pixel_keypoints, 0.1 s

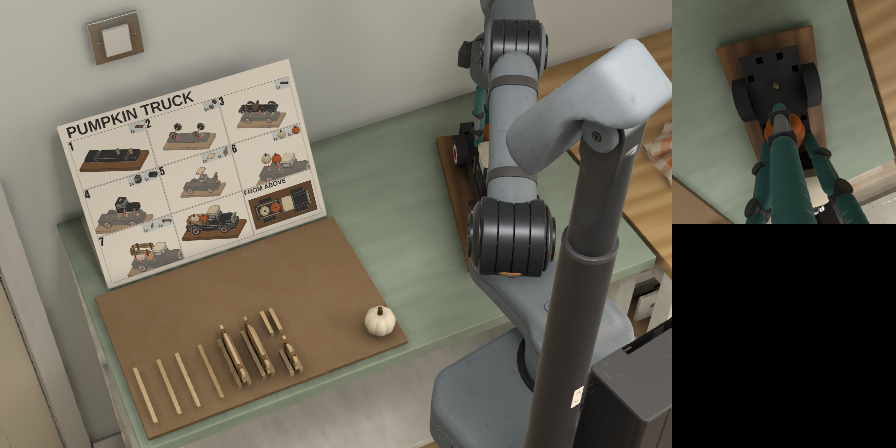R 285 -167 2044, 2 68 73, 80 -45 39, 48. Base. Camera 1519, -2 -68 -73

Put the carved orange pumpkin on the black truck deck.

R659292500643376501666358499 B500500500
